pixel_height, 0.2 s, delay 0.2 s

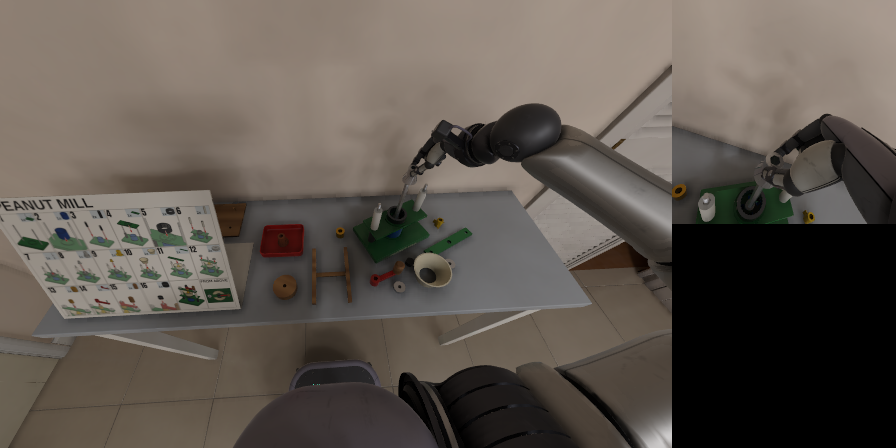R 167 315 376, -46 88 9, 20 0 98, 7, tips 13 25 104, 13 51 106, 5 38 53, -9 36 47. Base. Head -4 54. Camera 574, 0 81 59, 100 0 0

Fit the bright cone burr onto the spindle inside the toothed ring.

R413166258501495499493t502514496i502486495m500499501r500500500
